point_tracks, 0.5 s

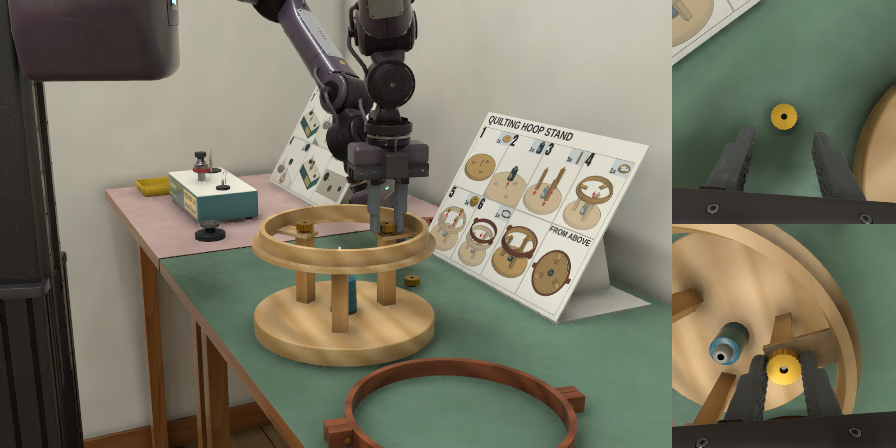R 76 -1 1155, 0 96 27, 97 -7 23, 26. L 108 44 1337, 40 91 11, -34 26 -90, 46. Base. Camera 471, 0 -96 -27
0: (387.3, 142.9, 1.122)
1: (371.1, 223.5, 1.150)
2: (400.7, 221.5, 1.160)
10: (370.3, 184.8, 1.324)
11: (392.3, 254.0, 1.307)
12: (402.5, 243.1, 1.367)
base: (0.000, 0.000, 0.000)

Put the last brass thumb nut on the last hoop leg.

0: (387.9, 142.6, 1.122)
1: (377.5, 219.6, 1.169)
2: (395.3, 224.9, 1.141)
10: (370.3, 184.8, 1.324)
11: (392.3, 254.1, 1.307)
12: (402.5, 243.1, 1.367)
